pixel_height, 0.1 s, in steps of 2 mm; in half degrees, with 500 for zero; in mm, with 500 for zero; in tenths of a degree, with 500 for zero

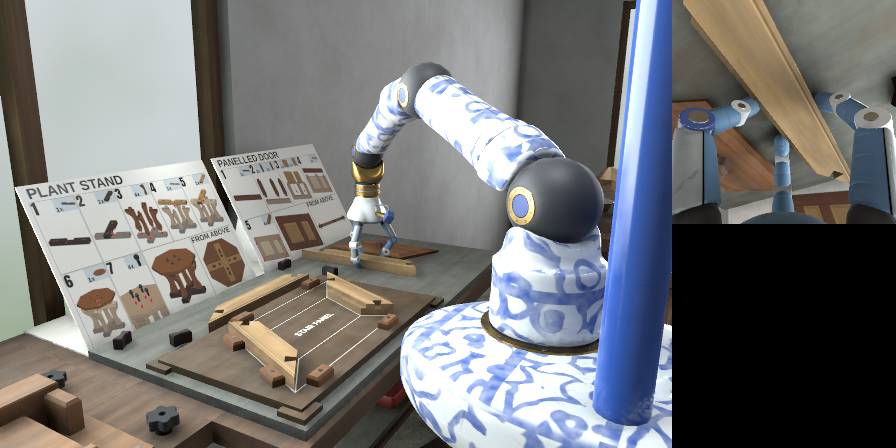R 70 378 1249, 0 100 0, -100 0 2, 57, tips 0 -37 146, 38 21 146, -27 12 145. Base. Camera 1209, 0 23 97, 100 1 0

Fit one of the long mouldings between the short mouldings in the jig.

R366254418500500500484t500506499i486492497m509498497 B500500500
